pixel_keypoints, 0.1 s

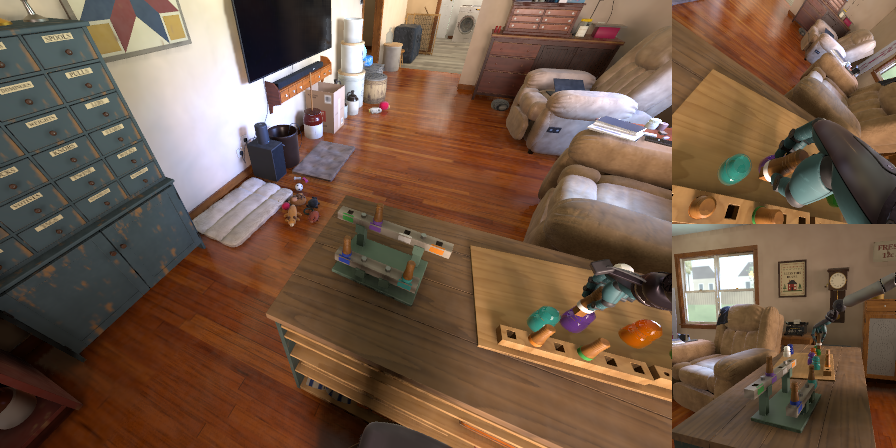R 597 179 611, 1 73 68, 51 -59 63, 18, tips 16 32 123, 23 64 125, 7 66 125, -10 43 56, -22 42 51. Base. Camera 736, 0 -73 -69

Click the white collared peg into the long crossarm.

R755538540721593543722582527t504528488i498486495m499484493r500500500l500500500 B500500500
